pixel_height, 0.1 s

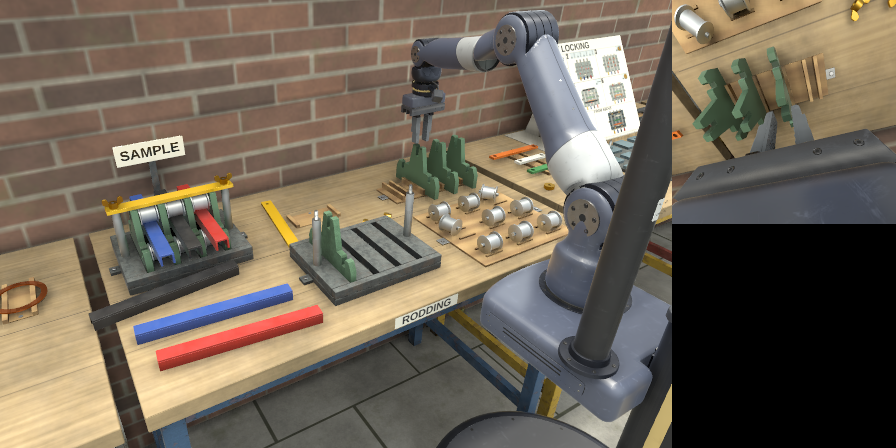R 231 481 1324, 0 100 0, -86 0 -50, 24. Base. Camera 633, 0 50 87, 100 0 0

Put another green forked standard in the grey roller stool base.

R419138148500500500510 B500500500
